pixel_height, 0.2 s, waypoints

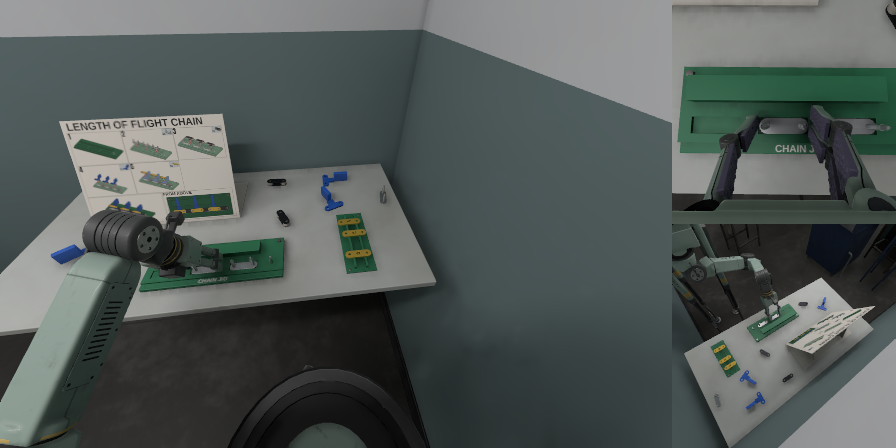R -329 489 353, -6 90 44, 99 0 13, 65. Base. Camera 530, 0 71 71, 100 0 0

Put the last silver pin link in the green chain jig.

R198257060500501500500 B500500500
